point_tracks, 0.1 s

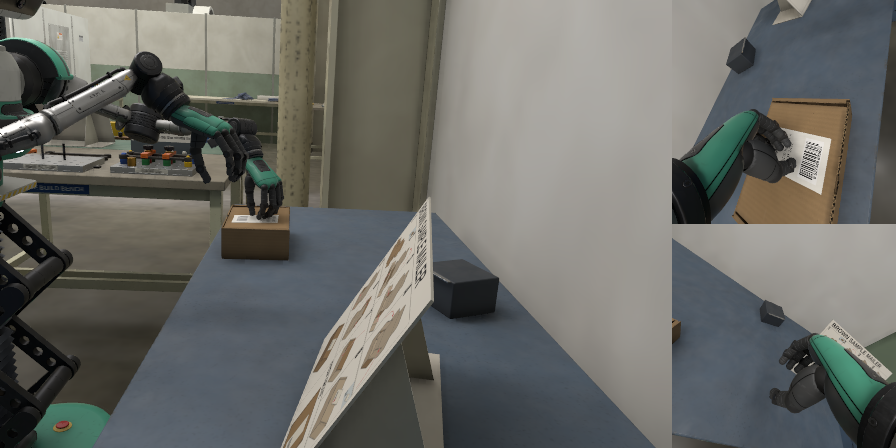R -215 -92 1023, 11 96 28, 99 -8 -9, 40, tips 15 19 124, 21 74 125, 4 74 125, -12 75 121, -27 77 109. L -200 -28 1392, -14 93 33, -74 -32 60, 17, tips 15 -29 125, 21 -61 124, 4 -63 124, -13 -65 121, -28 -67 110. Base. Camera 1232, 6 -97 -26
0: (209.2, 108.8, 0.990)
1: (204.5, 175.2, 1.026)
2: (235.6, 172.3, 1.020)
3: (0.015, 0.019, 0.124)
4: (0.021, 0.074, 0.125)
5: (0.004, 0.074, 0.125)
6: (-0.012, 0.075, 0.121)
7: (-0.027, 0.077, 0.109)
10: (260.6, 166.3, 1.352)
11: (251.6, 209.7, 1.403)
12: (261.1, 214.2, 1.381)
13: (0.015, -0.029, 0.125)
14: (0.021, -0.061, 0.124)
15: (0.004, -0.063, 0.124)
16: (-0.013, -0.065, 0.121)
17: (-0.028, -0.067, 0.110)
base: (0.000, 0.000, 0.000)

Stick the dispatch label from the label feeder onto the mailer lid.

0: (210.2, 109.3, 0.991)
1: (205.3, 175.6, 1.026)
2: (236.4, 172.8, 1.021)
10: (263.4, 168.7, 1.355)
11: (253.5, 211.4, 1.408)
12: (264.7, 216.8, 1.382)
13: (0.015, -0.029, 0.124)
14: (0.021, -0.070, 0.127)
15: (0.003, -0.066, 0.126)
16: (-0.013, -0.065, 0.122)
